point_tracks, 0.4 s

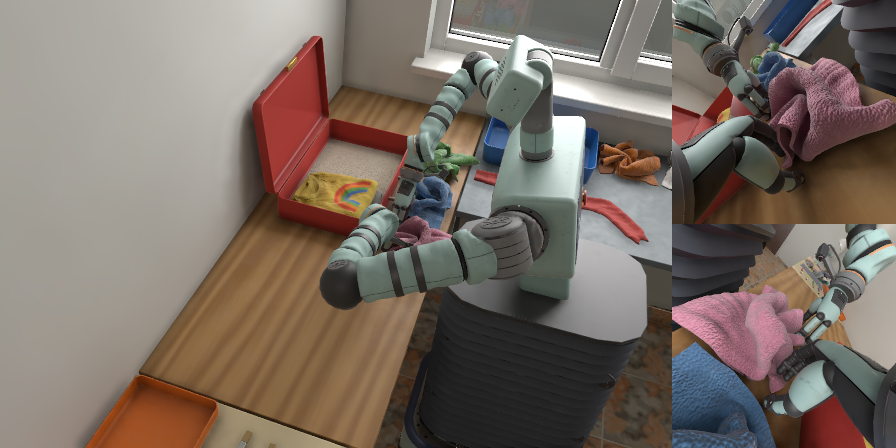R 178 -10 1759, -5 75 66, -50 56 -67, 31, tips 12 18 104, 18 61 105, 3 61 105. L 126 70 1668, -5 74 67, -25 64 -73, 32, tips 12 -17 104, 18 -62 105, 3 -62 105. Base. Camera 1171, 4 -74 -67
0: (406.1, 184.6, 1.679)
1: (404.7, 214.4, 1.776)
2: (396.7, 224.7, 1.742)
3: (0.012, 0.018, 0.104)
4: (0.018, 0.061, 0.105)
5: (0.003, 0.061, 0.105)
10: (388.9, 215.1, 1.588)
11: (382.2, 257.0, 1.649)
12: (386.1, 243.6, 1.687)
13: (0.012, -0.017, 0.104)
14: (0.018, -0.062, 0.105)
15: (0.003, -0.062, 0.105)
base: (0.000, 0.000, 0.000)

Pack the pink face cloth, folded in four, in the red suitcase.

0: (405.9, 185.2, 1.680)
1: (404.5, 214.8, 1.776)
2: (396.9, 224.9, 1.744)
3: (0.013, 0.021, 0.104)
4: (0.018, 0.059, 0.105)
10: (388.8, 215.6, 1.588)
11: (382.2, 256.9, 1.651)
12: (385.8, 244.5, 1.686)
13: (0.013, -0.020, 0.104)
14: (0.018, -0.060, 0.105)
15: (0.003, -0.060, 0.105)
